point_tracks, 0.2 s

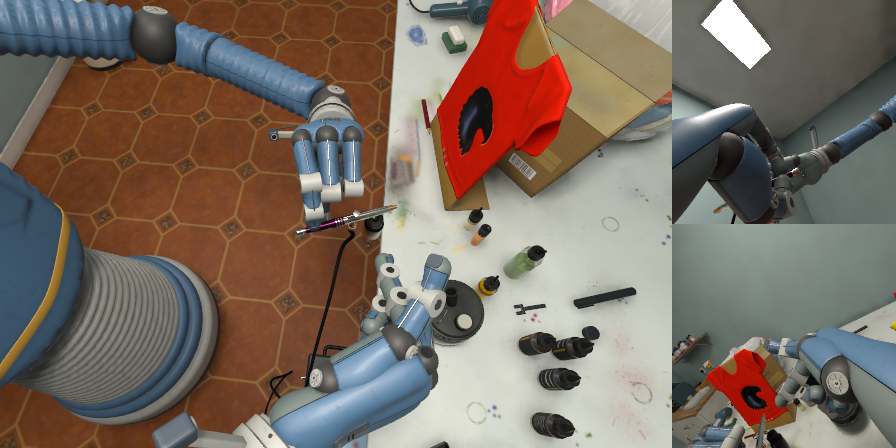R 54 60 467, 10 -72 69, 99 6 -8, 0, tips 98 133 144, 31 82 200, 10 70 120, -18 65 106. L -25 8 541, 4 98 -22, 0 22 98, 0, tips 30 -59 176, 33 -87 178, 11 -72 102, -19 -69 90. Camera 748, -3 -42 -91
0: (375.0, 362.6, 0.384)
1: (369.9, 269.6, 0.467)
2: (385.7, 270.8, 0.466)
3: (0.098, 0.133, 0.144)
4: (0.031, 0.082, 0.200)
5: (0.010, 0.070, 0.120)
6: (-0.018, 0.065, 0.106)
10: (315.5, 152.0, 0.567)
11: (318.2, 229.5, 0.551)
12: (317.6, 226.7, 0.531)
13: (0.030, -0.059, 0.176)
14: (0.033, -0.087, 0.178)
15: (0.011, -0.072, 0.102)
16: (-0.019, -0.069, 0.090)

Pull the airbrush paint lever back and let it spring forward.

0: (362.1, 426.6, 0.341)
1: (357.8, 319.1, 0.435)
2: (374.7, 320.4, 0.434)
3: (0.046, 0.071, 0.128)
4: (0.025, 0.081, 0.198)
6: (-0.018, 0.065, 0.107)
10: (333.1, 153.5, 0.573)
11: (340.2, 230.5, 0.573)
12: (341.9, 229.5, 0.553)
13: (0.029, -0.075, 0.167)
14: (0.036, -0.073, 0.170)
15: (0.011, -0.071, 0.102)
16: (-0.019, -0.068, 0.091)
